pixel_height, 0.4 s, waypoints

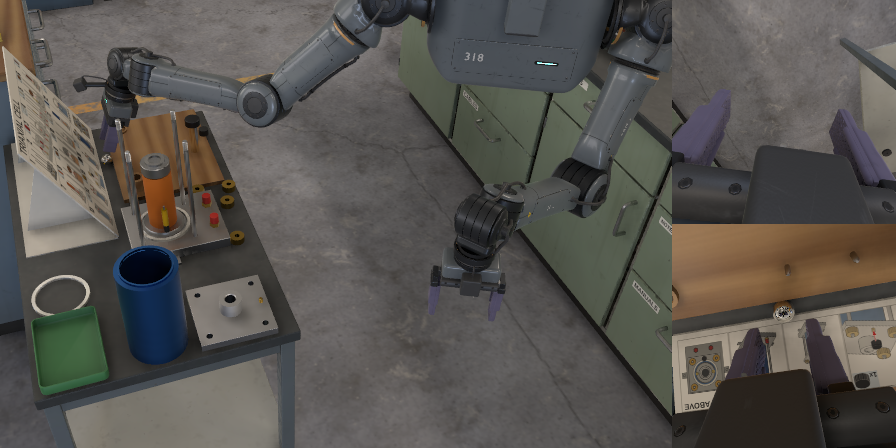R -496 1127 1514, -32 94 -12, 36 0 -93, 40. L 262 1036 933, 0 100 0, -99 0 11, 94. Base. Camera 1191, 3 67 74, 100 -4 0

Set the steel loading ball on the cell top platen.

R104155022500501501476 L461307155 B500500500
